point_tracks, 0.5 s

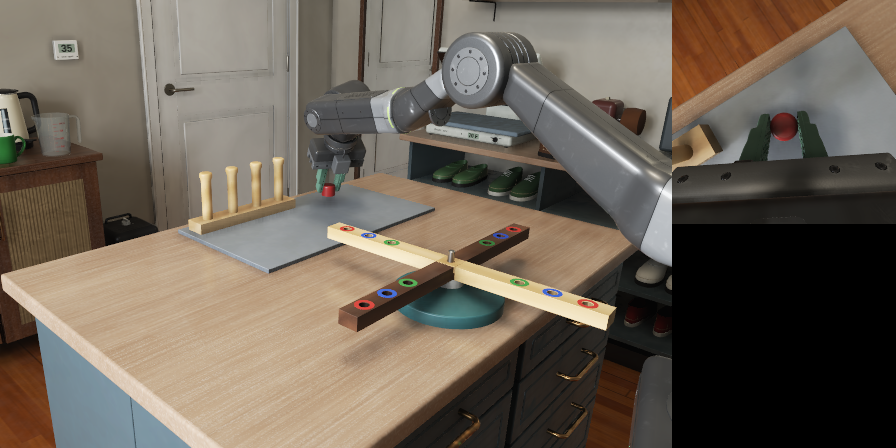R -17 -85 1296, -19 66 73, 94 -9 32, 29. Base. Camera 397, 3 -94 -33
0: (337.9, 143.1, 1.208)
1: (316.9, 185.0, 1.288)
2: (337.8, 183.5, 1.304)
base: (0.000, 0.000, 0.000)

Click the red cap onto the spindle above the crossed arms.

0: (359.6, 129.4, 1.100)
1: (341.6, 175.5, 1.185)
2: (350.8, 174.9, 1.191)
